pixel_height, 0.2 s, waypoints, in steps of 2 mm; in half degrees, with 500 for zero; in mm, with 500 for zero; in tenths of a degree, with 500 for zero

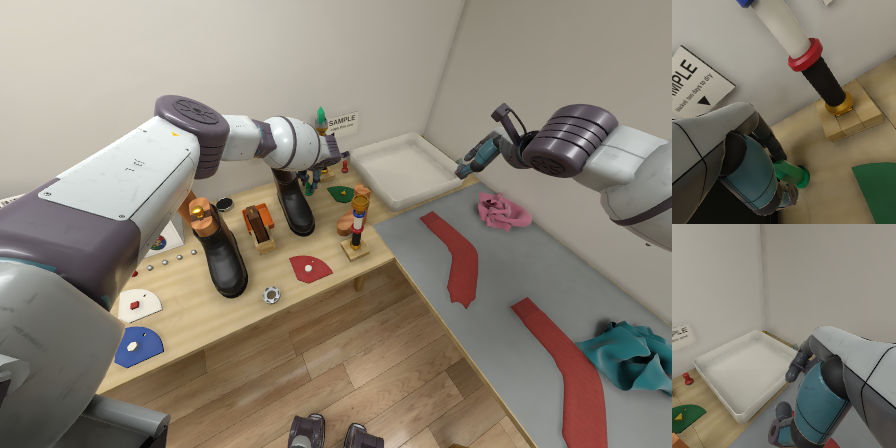R 330 383 499, -37 87 33, 61 -4 79, 18, tips 24 31 133, 25 85 135, 9 55 93. L -121 692 764, -14 98 -11, 67 0 -75, 19, tips 22 -31 153, 23 -85 155, 8 -54 93. Base. Camera 1502, 0 78 62, 100 0 0

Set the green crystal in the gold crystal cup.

R461165559500500500501t500500500i500500500m500500499 L307184405500500500495t500496500i500504500m500500501 B500500500
